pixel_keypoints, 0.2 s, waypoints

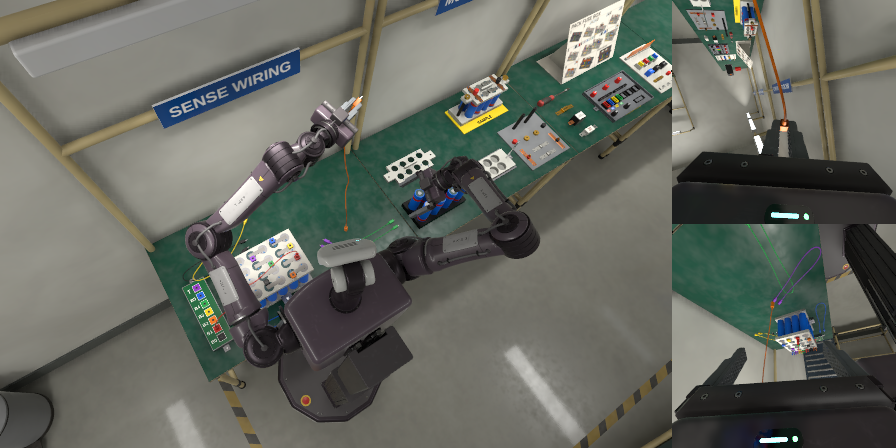R 247 -84 1375, -70 42 57, 21 89 -40, 110. L 48 -314 1062, 55 -66 51, -75 -66 -5, 11. Base. Camera 1560, 7 -42 -91

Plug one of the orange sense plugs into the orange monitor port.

R600437500 L466358490489316488494324489 B500500500
